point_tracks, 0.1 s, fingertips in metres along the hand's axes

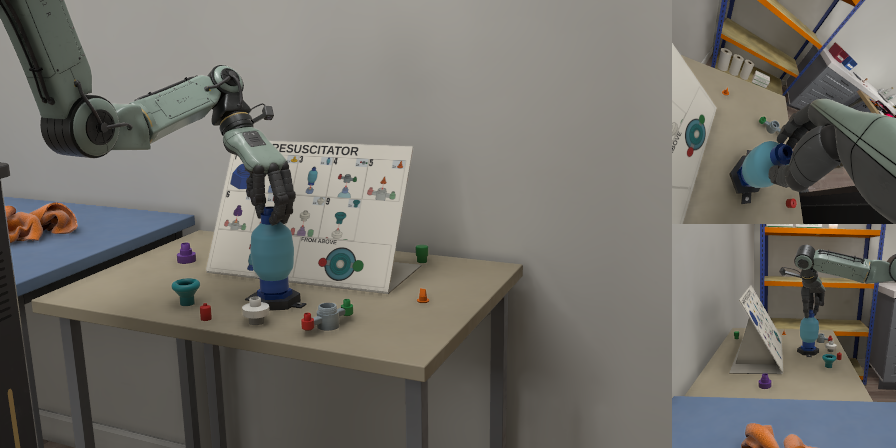R -126 -22 1633, 4 97 25, 59 18 -78, 41, tips 20 26 149, 31 86 150, 8 87 149, -13 49 78. Base. Camera 1328, -4 -97 -25
0: (265.3, 149.0, 1.603)
1: (260.5, 208.5, 1.657)
2: (277.5, 214.0, 1.609)
3 thumb: (0.020, 0.026, 0.149)
4 index: (0.031, 0.086, 0.150)
5 middle: (0.008, 0.087, 0.149)
6 ring: (-0.013, 0.049, 0.078)
base: (0.000, 0.000, 0.000)

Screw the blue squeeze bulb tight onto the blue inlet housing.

0: (264.9, 149.1, 1.603)
1: (256.1, 209.3, 1.652)
2: (281.1, 213.4, 1.613)
3 thumb: (0.020, 0.024, 0.149)
4 index: (0.031, 0.088, 0.150)
6 ring: (-0.013, 0.049, 0.080)
